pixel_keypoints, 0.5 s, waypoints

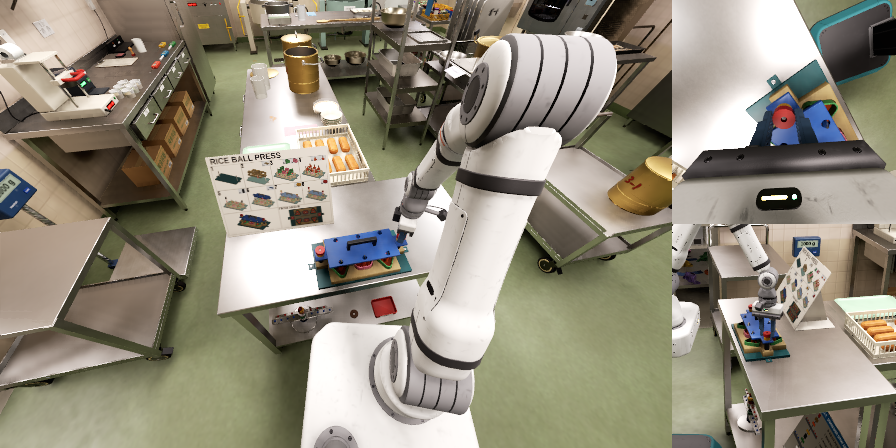R 222 38 775, 0 62 78, -32 74 -59, 31. Camera 735, 0 -62 -78

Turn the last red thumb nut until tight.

R573480499567515481561516517
